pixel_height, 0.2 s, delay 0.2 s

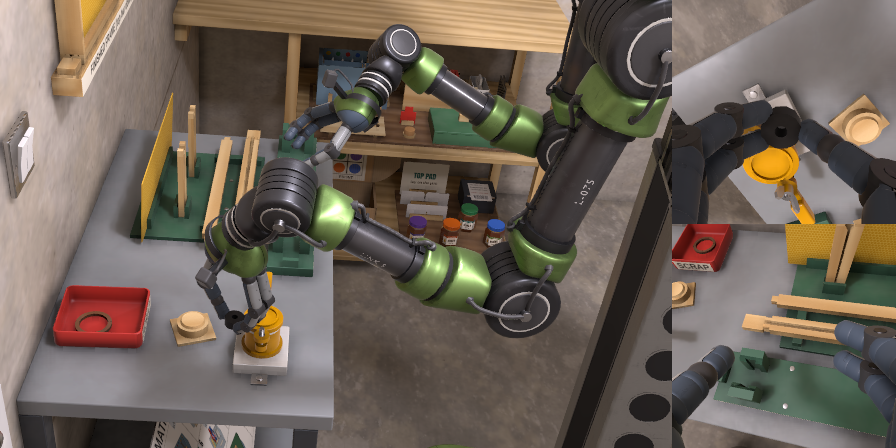R 3 739 1287, -74 64 -20, -26 0 97, 70, tips 0 -44 146, 12 43 146, -12 42 147. L -77 801 925, -1 100 -1, -86 0 51, 17, tips 0 17 144, 12 -17 146, -12 -17 146. Base. Camera 920, 5 57 82, 100 -8 0

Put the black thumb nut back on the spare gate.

R301149182500500500501t500499500i500501500m500500500 L261313111500498499485t500486495i500511496m500511496 B500500500
